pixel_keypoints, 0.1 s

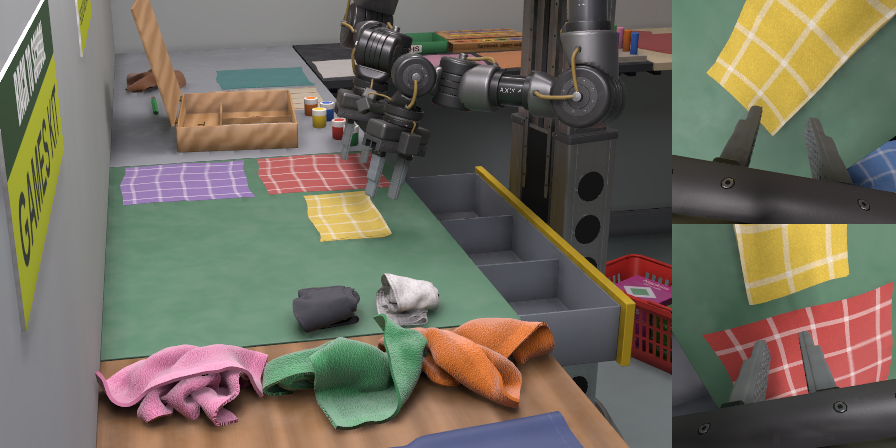R 37 -136 2034, -21 93 29, -96 -15 -24, 30. L 82 -59 1822, -24 94 22, 77 5 64, 43. Base. Camera 1437, -1 -94 -34

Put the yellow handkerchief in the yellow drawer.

R524304507524395507500389507 L557347503553446504530445502 B500500500
